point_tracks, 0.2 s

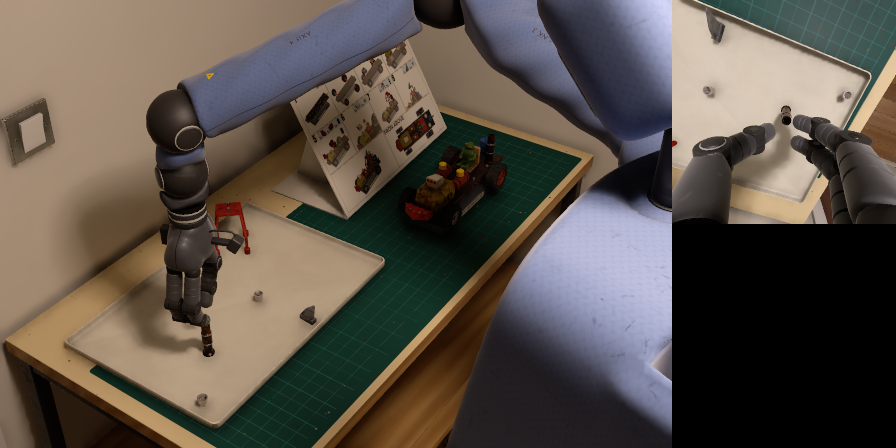R -223 134 1583, 2 80 60, -31 57 -76, 20, tips 0 -22 177, 15 21 178, -15 20 178. Base. Camera 1151, -1 -80 -59
0: (191.4, 246.8, 1.512)
1: (204.1, 296.9, 1.599)
2: (194.1, 312.3, 1.568)
3: (0.000, -0.022, 0.177)
4: (0.015, 0.021, 0.178)
5: (-0.015, 0.020, 0.178)
base: (0.000, 0.000, 0.000)

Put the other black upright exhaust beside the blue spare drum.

0: (191.5, 248.9, 1.513)
1: (203.8, 299.0, 1.599)
2: (193.9, 314.2, 1.569)
3: (0.000, -0.022, 0.176)
